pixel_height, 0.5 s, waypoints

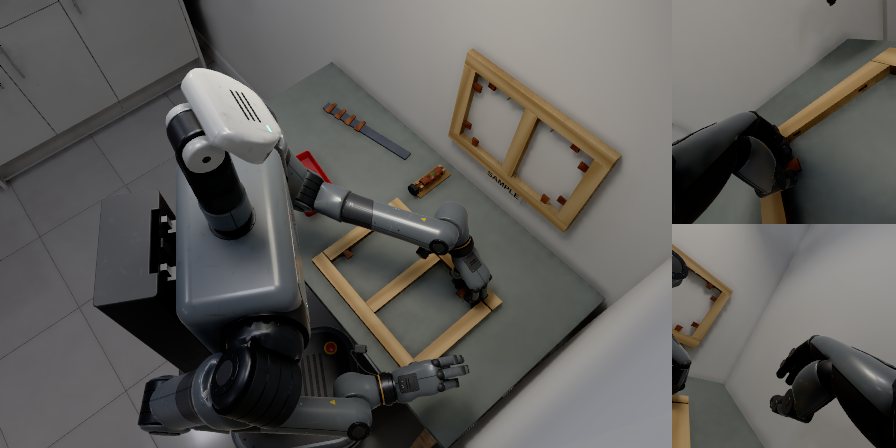R 192 1074 257, 78 57 27, 60 -80 -6, 25, tips 17 26 124, 25 67 124, 6 68 124, -13 40 67. L 267 1199 476, -1 100 -2, -65 1 76, 20, tips 17 -28 123, 25 -66 124, 6 -65 124, -13 -40 67. Base. Camera 1226, -4 87 49, 100 5 0

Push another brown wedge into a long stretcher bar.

R451365152500500500499t500500500i500500500m500500500r500500500 L465285049500483499535t500520500i501481500m500481500r500500499
